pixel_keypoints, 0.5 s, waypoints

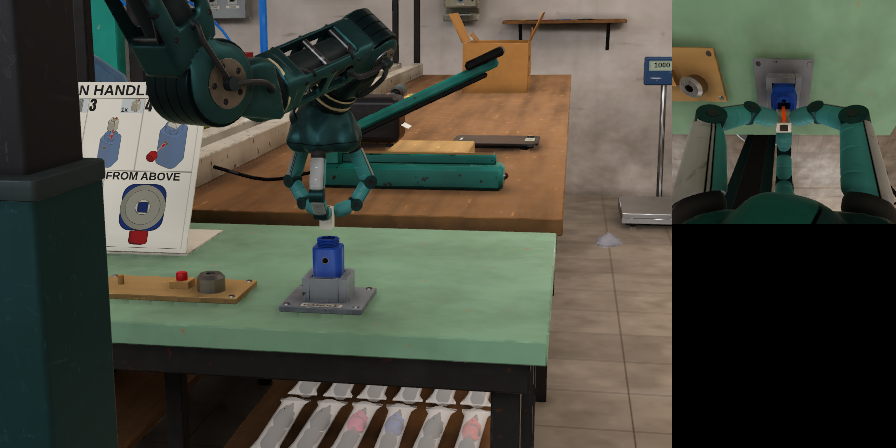R -11 -7 1432, 4 97 24, 75 13 -64, 15, tips 0 -17 136, 14 8 136, -13 8 135. Base. Camera 393, -2 -98 -20

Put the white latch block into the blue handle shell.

R488360501486493497497496504t500504497i495494496m501498499 B500500500
